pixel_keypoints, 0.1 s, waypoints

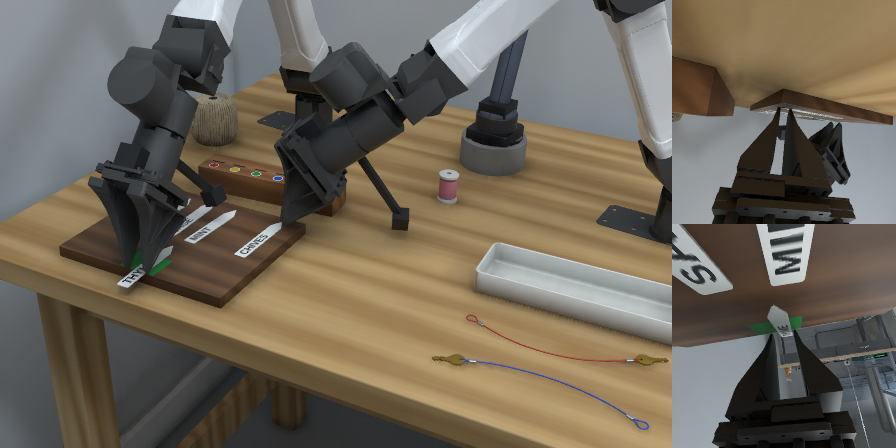R -232 42 1008, -29 94 -20, 91 21 -36, 25. L -59 -10 1112, -78 47 41, -19 45 -87, 10. Camera 556, 2 -88 -48

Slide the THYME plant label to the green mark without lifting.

R337412500289546500320558500 L526418500451496499457478502
